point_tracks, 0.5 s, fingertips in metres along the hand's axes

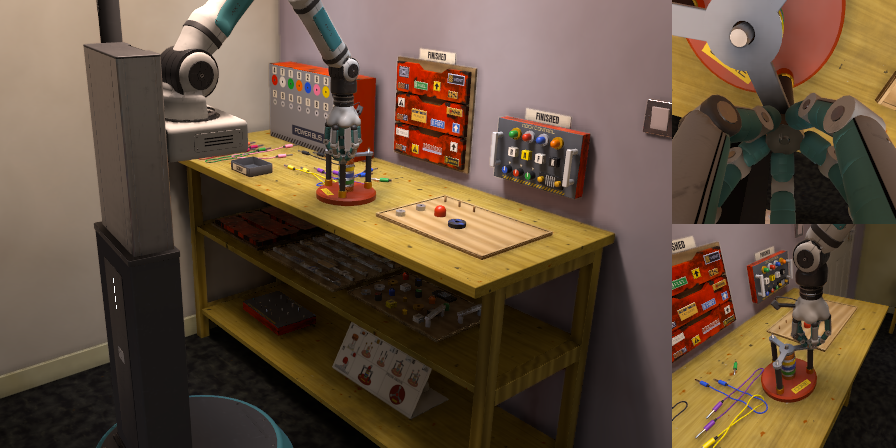R 21 -205 2142, -1 94 34, 10 34 -93, 21, tips 0 -17 146, 17 -7 146, 11 15 146, -12 15 146, -18 -4 147. Base. Camera 704, 1 -94 -35
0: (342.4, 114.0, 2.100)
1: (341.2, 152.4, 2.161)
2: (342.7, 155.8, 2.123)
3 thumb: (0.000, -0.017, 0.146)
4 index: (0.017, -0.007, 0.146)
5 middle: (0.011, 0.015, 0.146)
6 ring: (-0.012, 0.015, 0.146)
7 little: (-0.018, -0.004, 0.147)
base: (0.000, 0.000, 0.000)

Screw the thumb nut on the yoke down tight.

0: (342.8, 113.6, 2.100)
1: (341.7, 151.9, 2.162)
2: (343.2, 155.6, 2.122)
3 thumb: (0.000, -0.019, 0.146)
4 index: (0.018, -0.008, 0.146)
5 middle: (0.011, 0.016, 0.146)
6 ring: (-0.012, 0.016, 0.146)
7 little: (-0.019, -0.004, 0.147)
